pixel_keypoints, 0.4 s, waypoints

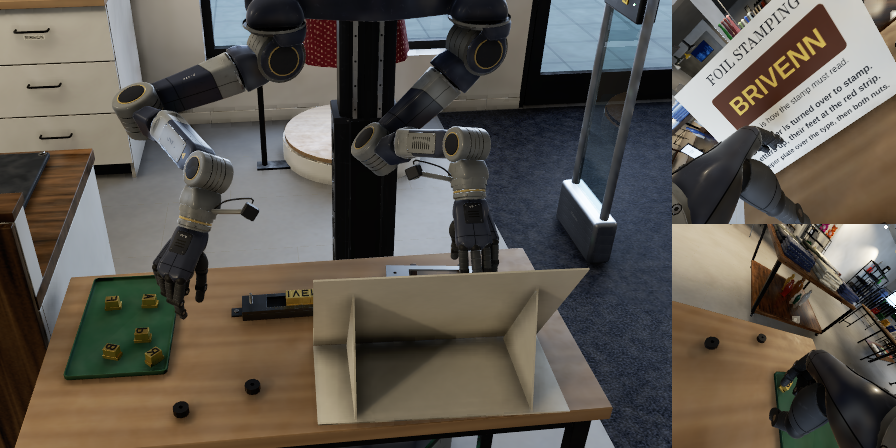R -258 143 1315, 1 84 54, -45 49 -75, 20, tips 14 22 124, 15 72 126, 7 44 74, -10 40 66, -22 39 59. L 234 90 1375, 0 84 54, -8 -54 84, 96, tips 15 12 123, 21 -106 124, 4 -106 125, -13 -107 122, -28 -104 102. Base. Camera 927, -1 -84 -54

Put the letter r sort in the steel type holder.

R307577486327649486307669486t500499500m500500499r500501499l501500500 L630489499617544500631599500 B500500500
